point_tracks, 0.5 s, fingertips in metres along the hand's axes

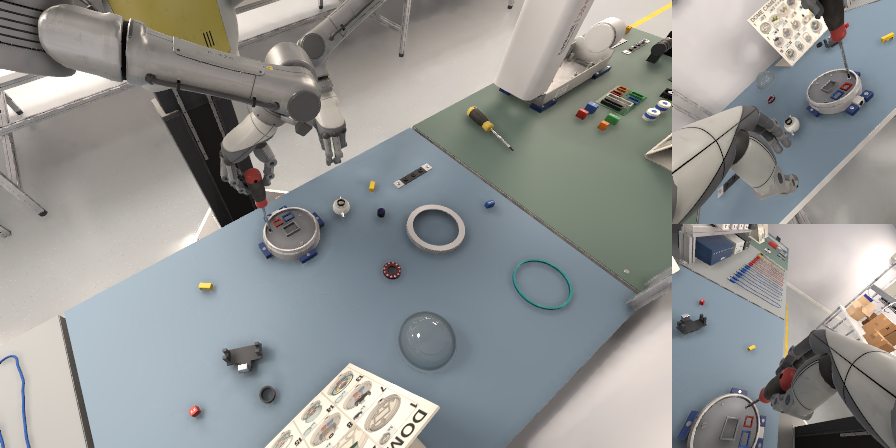R -166 -82 691, 3 60 80, -95 28 -17, 26, tips 15 28 134, 25 69 135, 7 71 135, -11 65 132. L -22 -188 893, 4 59 81, -40 -73 55, 42, tips 14 -22 134, 26 -80 135, 7 -80 135, -11 -44 71. Base. Camera 705, -4 -59 -81
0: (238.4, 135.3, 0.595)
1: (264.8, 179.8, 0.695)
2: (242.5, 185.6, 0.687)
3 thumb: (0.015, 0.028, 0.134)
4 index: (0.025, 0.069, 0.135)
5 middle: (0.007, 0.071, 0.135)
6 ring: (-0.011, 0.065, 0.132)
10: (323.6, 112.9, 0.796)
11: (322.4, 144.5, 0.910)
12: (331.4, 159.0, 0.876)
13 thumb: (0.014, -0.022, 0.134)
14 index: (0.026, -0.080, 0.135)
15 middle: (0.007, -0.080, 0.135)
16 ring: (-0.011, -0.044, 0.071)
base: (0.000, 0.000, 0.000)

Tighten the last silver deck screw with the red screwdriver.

0: (236.7, 137.7, 0.594)
1: (257.1, 187.7, 0.685)
2: (247.9, 179.9, 0.699)
3 thumb: (0.009, 0.046, 0.129)
4 index: (0.024, 0.058, 0.132)
5 middle: (0.007, 0.066, 0.134)
10: (323.5, 113.2, 0.795)
11: (322.2, 144.7, 0.910)
12: (331.2, 159.2, 0.875)
14 index: (0.026, -0.079, 0.135)
15 middle: (0.007, -0.079, 0.135)
